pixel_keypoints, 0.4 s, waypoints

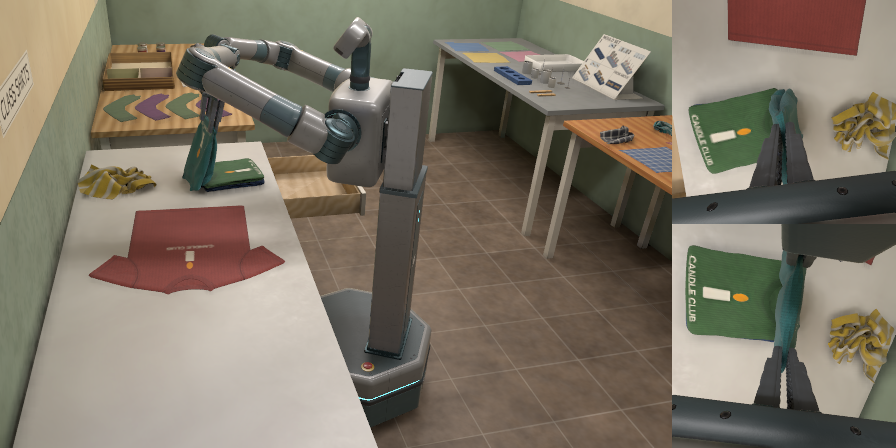R -481 -392 2291, -25 90 36, -88 -5 -46, 8. L -431 -333 2188, -27 87 41, -88 -5 -47, 7. Base. Camera 1805, 4 -87 -49

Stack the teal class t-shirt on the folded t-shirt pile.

R418334551405376542402374543 L428351553411392545415395544 B500500500
